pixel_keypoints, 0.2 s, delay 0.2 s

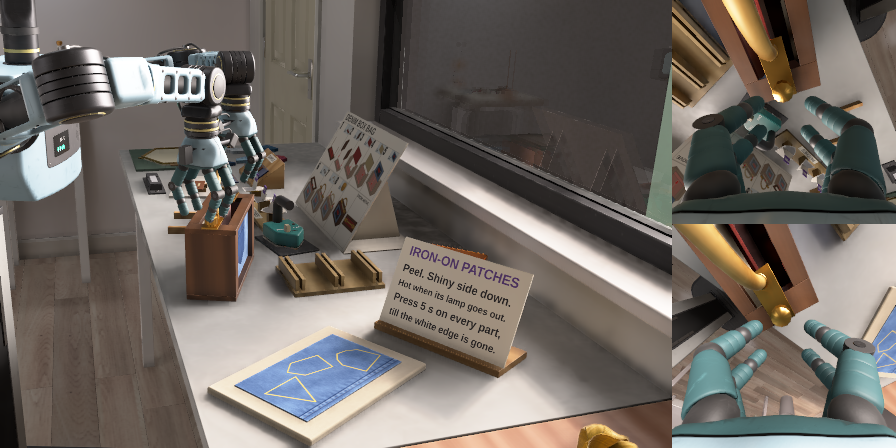R -237 -27 1376, -3 95 32, 85 19 -48, 42, tips 19 -30 131, 19 29 131, -19 29 131, -19 -29 131. L -212 -108 1623, -4 95 31, -93 -14 33, 41, tips 19 29 131, 19 -28 131, -19 -28 131, -19 28 132. Base. Camera 603, 3 -95 -32

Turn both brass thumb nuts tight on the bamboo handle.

R357336439342435445377448437t500491500i500509500m500509500r500491500 L404288525388369526421374523t500509500i500490500m500490500r500510500
